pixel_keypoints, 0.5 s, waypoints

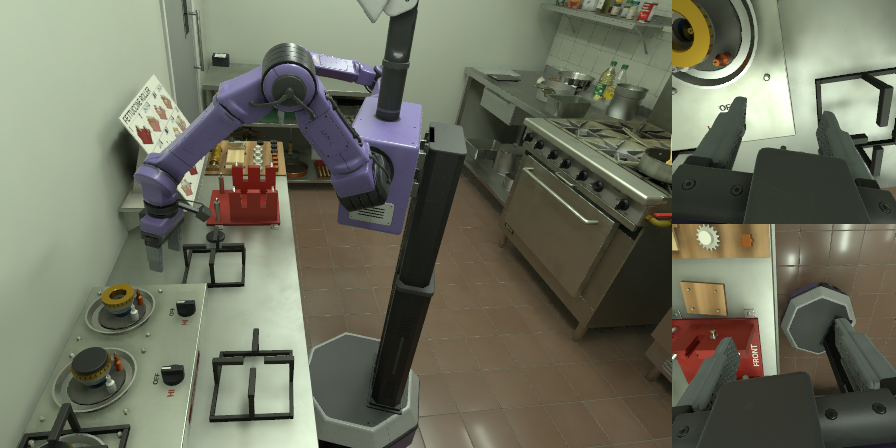R -146 -369 1489, -9 83 55, 94 -10 32, 94. L -390 72 948, -17 81 56, 18 -53 83, 70. Base. Camera 771, 9 -83 -55

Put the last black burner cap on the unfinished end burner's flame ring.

R460295500443346500474345500 L372439695381482677360506694 B500500500
